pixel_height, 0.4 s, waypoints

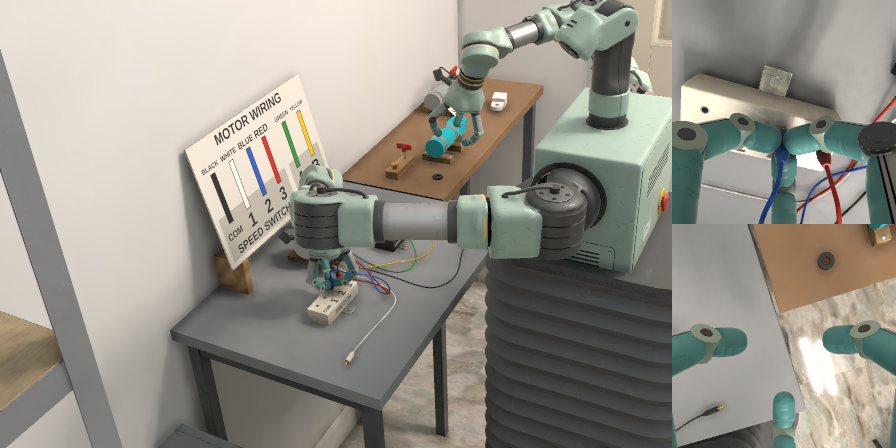R 202 886 1834, -23 94 25, 96 17 24, 60, tips 0 -37 139, 33 19 140, -33 19 139. L -101 1034 1457, 0 100 0, -28 0 96, 4, tips 0 9 132, 10 -5 132, -9 -5 132. Base. Camera 1076, -5 52 85, 100 9 0

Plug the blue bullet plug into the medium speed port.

R453132190500500500499t500500500i500500500m500500500 L331288032500500500508t500482484i476513476m524514476 B500500500
